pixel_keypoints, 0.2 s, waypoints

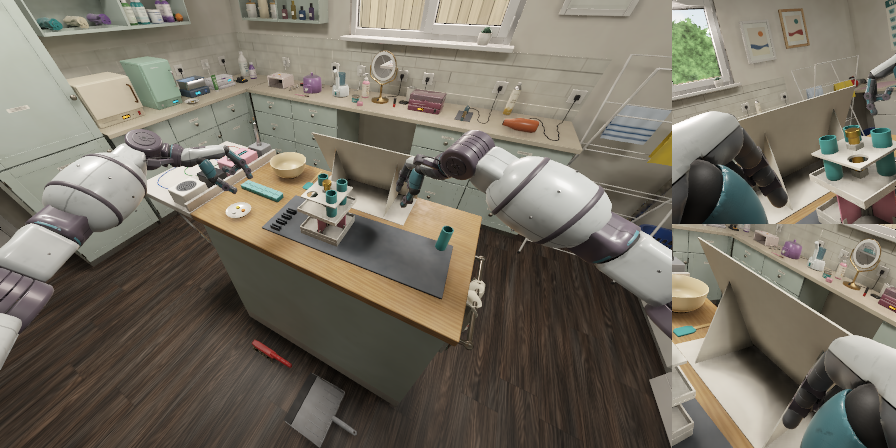R 207 -94 772, -26 66 70, -2 -73 68, 32, tips 21 22 153, 21 95 155, 9 54 93. L -308 -138 788, 56 64 53, -68 72 -15, 27, tips 21 -25 153, 23 -91 155, 8 -54 93. Base. Head 0 43. Camera 649, 0 -73 -68

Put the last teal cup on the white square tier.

R605421492582475490580456499t500500500i500499500m500500499 L373390500397443499410425501t500500500i500500500m500500499 B500500500
